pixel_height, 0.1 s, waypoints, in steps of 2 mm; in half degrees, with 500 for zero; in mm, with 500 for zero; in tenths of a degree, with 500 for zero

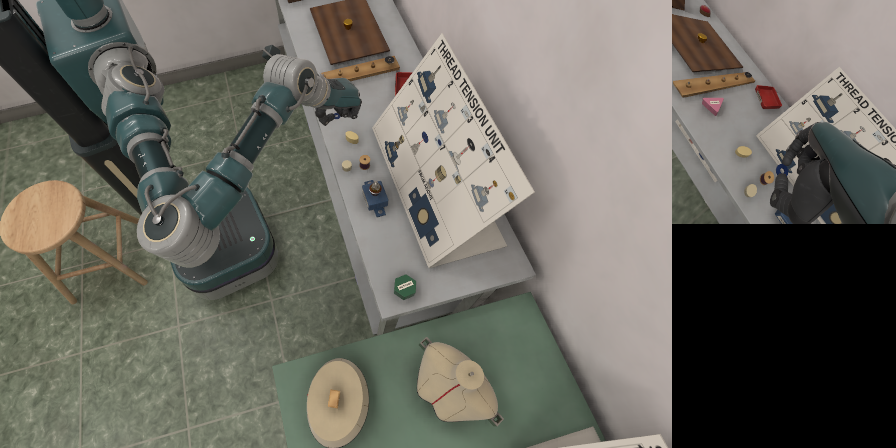R -30 714 620, -1 100 1, 80 0 60, 5, tips 18 32 107, 18 60 108, 6 45 62, -10 43 56, -22 42 51. Base. Camera 1690, -4 89 45, 100 5 0

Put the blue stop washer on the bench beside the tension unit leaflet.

R338121488500504500495t500506497i501494497m500499501r500499500l501499500 B500500500
